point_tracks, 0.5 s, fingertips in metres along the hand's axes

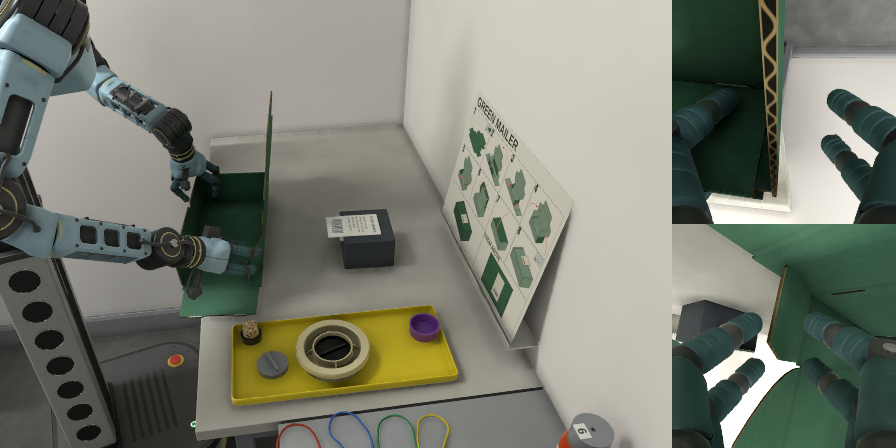R -188 68 1217, 57 11 81, -78 -23 58, 27, tips 19 -22 131, 19 21 131, -19 21 131, -19 -22 131. L -345 -87 1494, 10 58 81, -99 14 2, 58, tips 19 36 131, 19 -38 131, -19 -37 131, -19 36 131. Base. Camera 1615, -1 -81 -59
0: (200.4, 251.9, 1.120)
1: (252.2, 259.0, 1.204)
2: (236.5, 253.1, 1.231)
3 thumb: (0.019, -0.022, 0.131)
4 index: (0.019, 0.021, 0.131)
5 middle: (-0.019, 0.021, 0.131)
6 ring: (-0.019, -0.022, 0.131)
10: (184.5, 157.0, 1.397)
11: (183.9, 191.2, 1.495)
12: (214.2, 186.7, 1.493)
13 thumb: (0.019, 0.036, 0.131)
14 index: (0.019, -0.038, 0.131)
15 middle: (-0.019, -0.037, 0.131)
16 ring: (-0.019, 0.036, 0.131)
base: (0.000, 0.000, 0.000)

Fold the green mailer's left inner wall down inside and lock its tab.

0: (189.8, 235.9, 1.116)
1: (240.9, 243.3, 1.203)
2: (228.7, 239.0, 1.224)
3 thumb: (0.019, -0.017, 0.131)
4 index: (0.019, 0.016, 0.131)
5 middle: (-0.019, 0.016, 0.131)
6 ring: (-0.019, -0.017, 0.131)
10: (184.8, 158.3, 1.399)
11: (183.6, 192.1, 1.496)
12: (214.1, 187.9, 1.495)
14 index: (0.019, -0.038, 0.130)
15 middle: (-0.019, -0.031, 0.131)
16 ring: (-0.019, 0.037, 0.131)
